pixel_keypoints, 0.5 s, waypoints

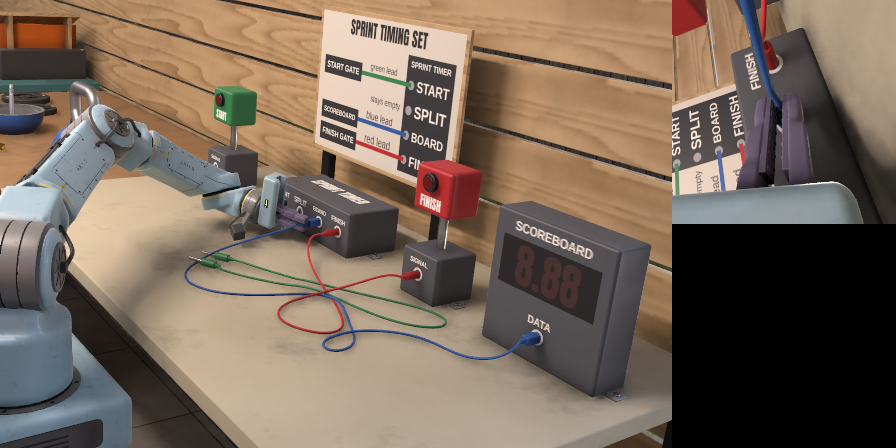R -69 0 1661, 86 34 -38, -17 89 43, 6. Base. Camera 552, 8 -95 -30

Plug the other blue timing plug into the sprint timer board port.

R413468500465483497462514502 B500500500
